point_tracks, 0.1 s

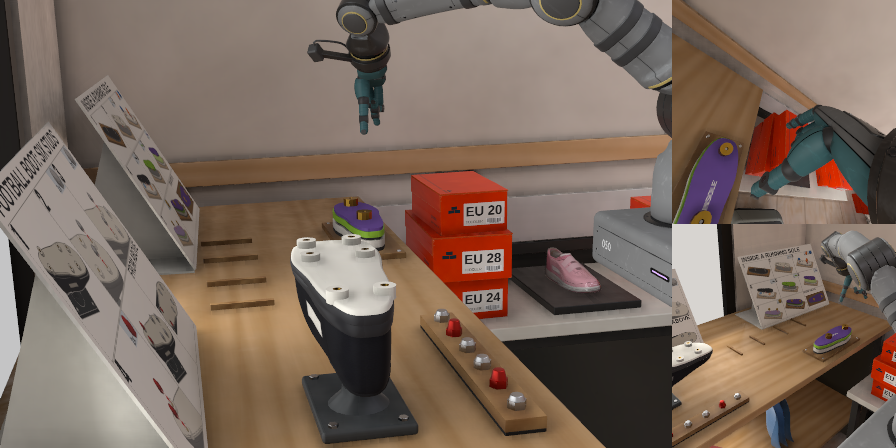R 57 -165 1568, 3 97 24, 25 -24 94, 61, tips 13 -10 103, 12 90 104, 5 36 62. Base. Camera 396, -3 -97 -23
0: (368.1, 49.5, 1.540)
1: (364.3, 126.7, 1.530)
2: (374.7, 120.0, 1.606)
3: (0.013, -0.010, 0.103)
4: (0.012, 0.090, 0.104)
5: (0.005, 0.036, 0.062)
base: (0.000, 0.000, 0.000)

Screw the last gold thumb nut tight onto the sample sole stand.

done
